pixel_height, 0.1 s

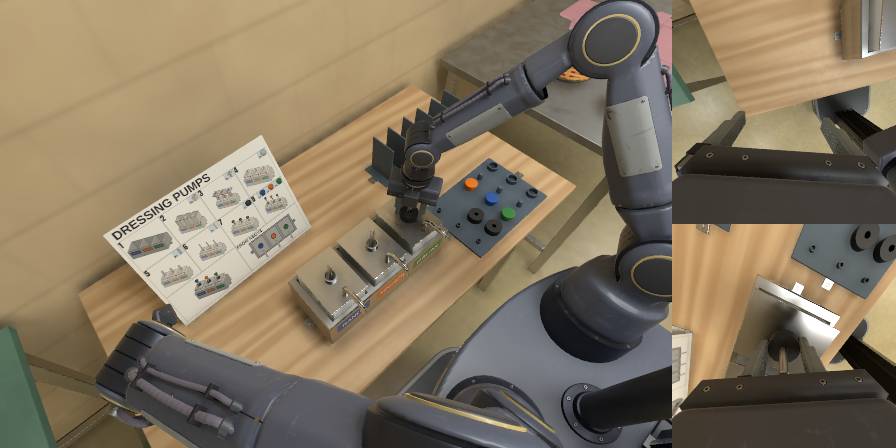R 142 746 523, 0 100 0, 94 0 -34, 43. L -207 602 89, 0 100 0, 94 0 34, 110. Base. Camera 906, -4 83 55, 100 5 0

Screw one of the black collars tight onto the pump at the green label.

R408211160500557500487 L216399303 B500500500
